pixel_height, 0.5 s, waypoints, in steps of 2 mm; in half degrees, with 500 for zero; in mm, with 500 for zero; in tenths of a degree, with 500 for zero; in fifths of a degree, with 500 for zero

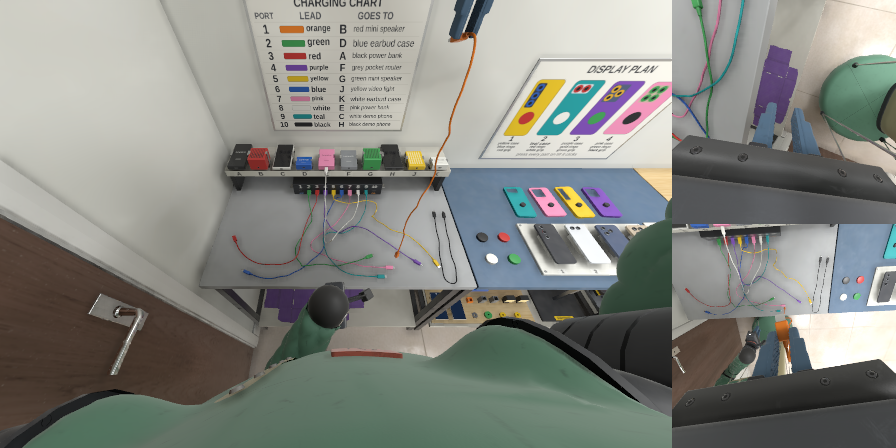R 195 117 448, 0 100 4, 98 0 17, 15. L 12 706 211, 13 94 30, 6 30 -95, 21. Base. Head -9 54. Camera 1551, 0 82 58, 100 0 0

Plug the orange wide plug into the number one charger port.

R464027716501500500485 L339303422 B500500500
